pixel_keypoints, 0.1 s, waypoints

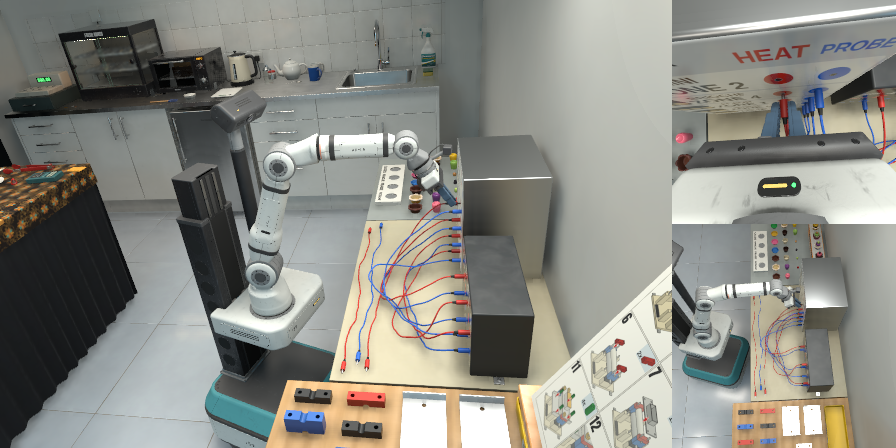R 345 -70 1450, 65 70 29, -17 50 -85, 11. Base. Camera 909, -11 -87 -49

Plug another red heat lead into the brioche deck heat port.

R595420498618461496619466502
